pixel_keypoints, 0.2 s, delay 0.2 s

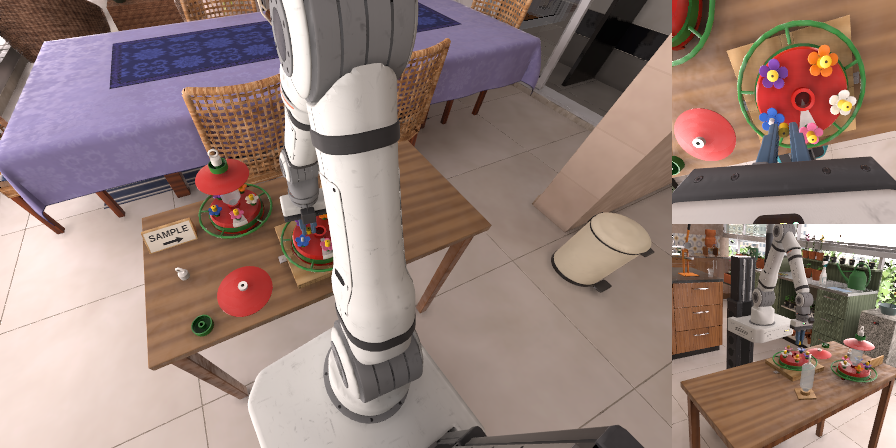R -73 13 765, 0 61 79, 97 -21 16, 14. Base. Head -31 52. Camera 740, 0 -62 -79

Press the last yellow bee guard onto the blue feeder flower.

R461465504462511504469509502 B500500500 E500500
